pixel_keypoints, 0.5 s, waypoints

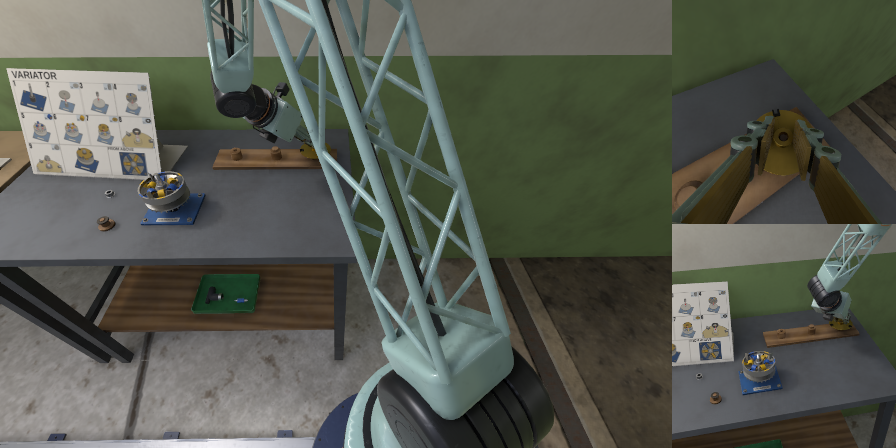R -71 -258 964, 45 9 89, 77 47 -44, 29. Base. Camera 607, 0 -68 -74

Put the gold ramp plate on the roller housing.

R454349484472367483480373489 B500500500
